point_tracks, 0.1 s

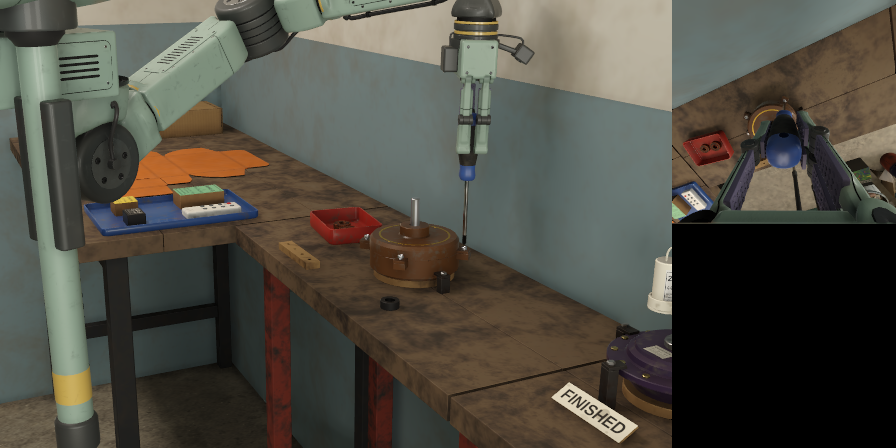R 200 -127 1341, -1 96 28, 3 28 -96, 31. Base. Camera 1282, 0 -96 -28
0: (473.3, 56.2, 1.307)
1: (465.8, 134.3, 1.365)
2: (471.7, 140.9, 1.317)
base: (0.000, 0.000, 0.000)

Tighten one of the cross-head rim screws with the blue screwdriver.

0: (473.1, 56.3, 1.308)
1: (460.0, 135.3, 1.359)
2: (477.5, 140.0, 1.325)
